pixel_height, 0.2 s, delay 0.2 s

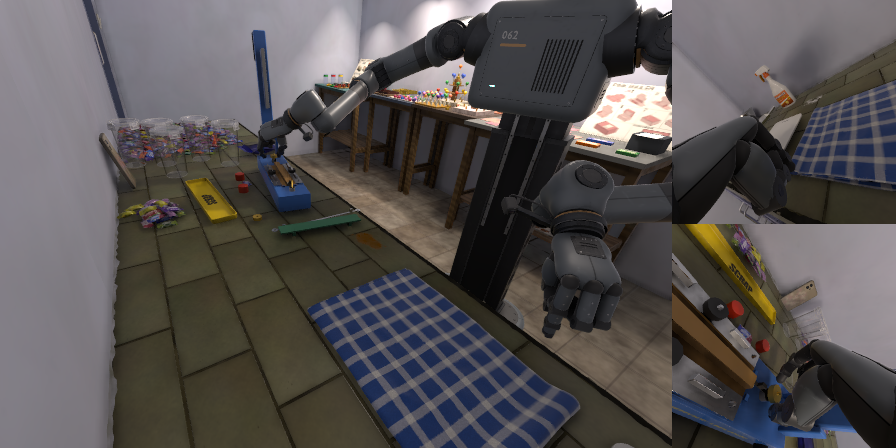R -204 316 1001, -17 87 46, -98 -9 -19, 17, tips 16 22 124, 25 68 125, 6 44 75, -13 40 67. L 318 323 293, -10 94 -32, 31 34 89, 0, tips 24 -44 81, 24 -47 124, 6 -44 75, -13 -41 67. Base. Camera 395, 2 50 87, 100 -4 0

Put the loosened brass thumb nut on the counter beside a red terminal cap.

R273153079500500500497t500503500i500500500m500500500r500500500 L554327071t500500500i500501500m500500501r500500500 B500500500
